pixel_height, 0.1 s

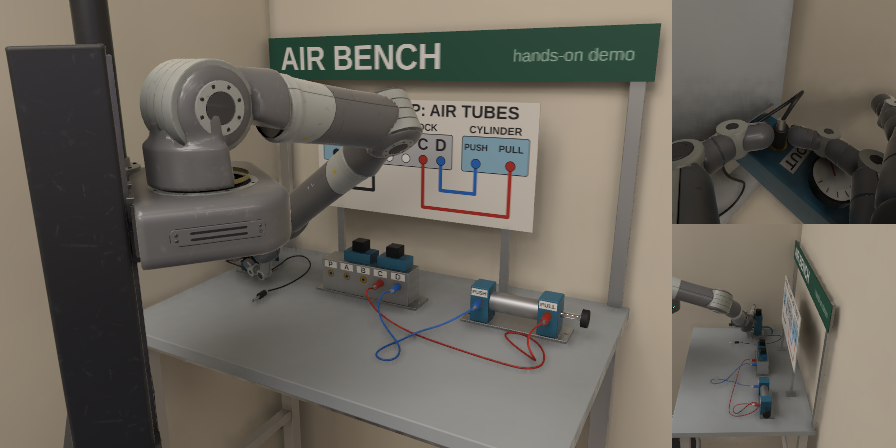R -259 525 1520, -50 57 65, -54 -79 27, 12, tips 0 -22 158, 30 94 176, 0 14 160, -30 126 156. Base. Camera 577, -1 28 96, 100 3 0

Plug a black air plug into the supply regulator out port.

R241257054500500500519t500490500i500519490m500512500r500499501 B500500500
